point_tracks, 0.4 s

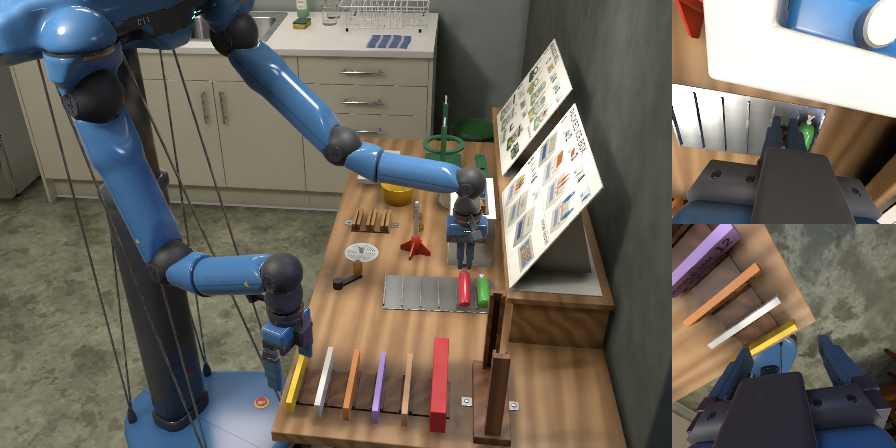R -88 276 1352, 3 85 53, -52 47 -72, 94. L 317 95 1717, 4 85 53, 99 3 -12, 11. Base. Camera 1063, -3 -85 -53
0: (285.1, 317.3, 1.289)
1: (305.6, 347.7, 1.393)
2: (272.4, 383.8, 1.311)
10: (466.2, 220.1, 1.653)
11: (469.7, 261.7, 1.715)
12: (457.2, 261.3, 1.718)
base: (0.000, 0.000, 0.000)

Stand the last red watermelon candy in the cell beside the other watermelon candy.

0: (285.0, 317.4, 1.289)
1: (305.5, 347.8, 1.393)
2: (272.3, 383.9, 1.311)
10: (468.6, 212.0, 1.588)
11: (471.9, 255.5, 1.650)
12: (459.1, 255.1, 1.654)
